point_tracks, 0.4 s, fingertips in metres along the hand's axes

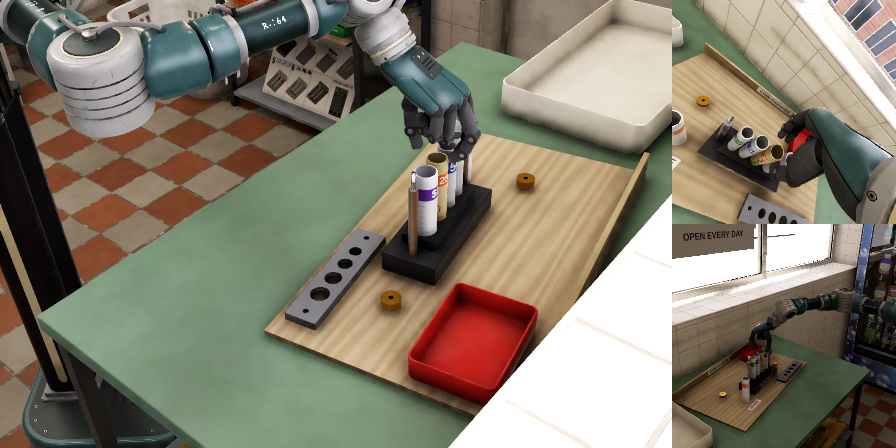R 132 -103 1059, 4 79 61, 87 28 -41, 40, tips 15 19 124, 24 74 126, 7 74 125, -10 40 66, -21 39 60. Base. Camera 748, -5 -79 -61
0: (440.0, 60.1, 0.986)
1: (415.4, 138.7, 1.072)
2: (457.5, 149.6, 1.047)
3 thumb: (0.015, 0.019, 0.124)
4 index: (0.024, 0.074, 0.126)
5 middle: (0.007, 0.074, 0.125)
6 ring: (-0.010, 0.040, 0.066)
7 little: (-0.021, 0.039, 0.060)
base: (0.000, 0.000, 0.000)

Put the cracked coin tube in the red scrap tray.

0: (438.8, 82.7, 1.005)
1: (421.2, 159.8, 1.087)
2: (449.7, 167.5, 1.070)
3 thumb: (0.015, 0.030, 0.124)
4 index: (0.024, 0.063, 0.125)
5 middle: (0.007, 0.064, 0.125)
7 little: (-0.021, 0.040, 0.060)
